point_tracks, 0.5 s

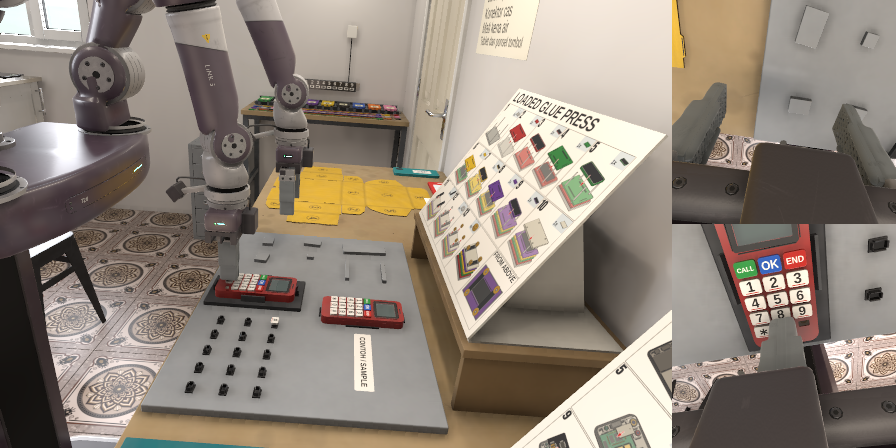R -180 80 758, -7 92 39, -3 38 -92, 0. L -98 -51 955, -6 92 39, -3 39 -92, 94. Base. Camera 1274, 7 -92 -39
0: (226.8, 204.0, 0.712)
1: (230.0, 267.7, 0.767)
2: (227.1, 273.4, 0.749)
10: (290.1, 143.5, 0.908)
11: (285.6, 208.8, 0.902)
12: (292.2, 190.7, 1.007)
base: (0.000, 0.000, 0.000)

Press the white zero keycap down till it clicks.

0: (227.0, 211.7, 0.717)
1: (230.2, 274.4, 0.773)
2: (227.2, 280.3, 0.754)
10: (290.0, 143.4, 0.908)
11: (285.6, 208.8, 0.902)
12: (292.2, 190.7, 1.007)
